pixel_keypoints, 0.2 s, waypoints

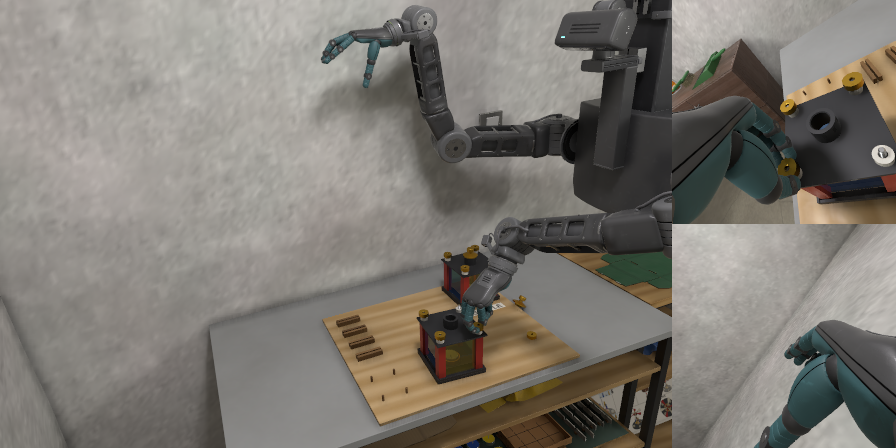R 28 -380 1179, -49 84 22, -84 -39 -38, 96, tips 15 -12 123, 21 106 124, 4 106 125, -13 107 122. L 333 234 1110, 11 92 39, 83 -30 47, 17, tips 16 -30 124, 24 -62 126, 7 -62 125, -10 -40 59. Base. Camera 830, -10 -91 -39

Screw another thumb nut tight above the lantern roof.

R534204500 L641582499646646492637649507t500484495i498509497m499506497r500499498 B500500500
